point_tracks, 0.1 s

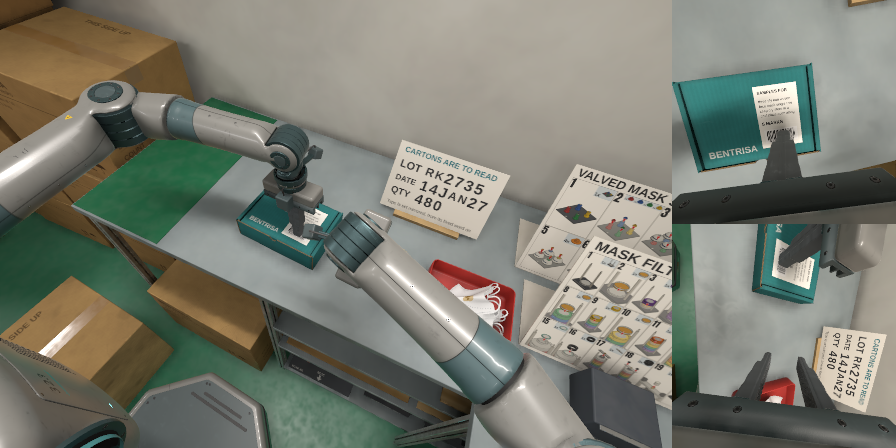R 75 63 690, 19 14 97, 43 -90 5, 47. L -96 15 814, -1 62 78, 89 37 -28, 0. Base. Camera 750, 7 -60 -80
0: (364.4, 248.7, 0.573)
1: (363.3, 266.1, 0.688)
2: (376.4, 238.1, 0.691)
10: (293.1, 196.8, 0.720)
11: (301.0, 230.5, 0.811)
12: (294.3, 227.6, 0.816)
base: (0.000, 0.000, 0.000)

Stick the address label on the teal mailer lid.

0: (364.5, 248.5, 0.573)
1: (360.7, 271.4, 0.687)
2: (378.9, 232.5, 0.691)
10: (282.6, 179.9, 0.685)
11: (294.6, 218.2, 0.774)
12: (282.5, 213.1, 0.784)
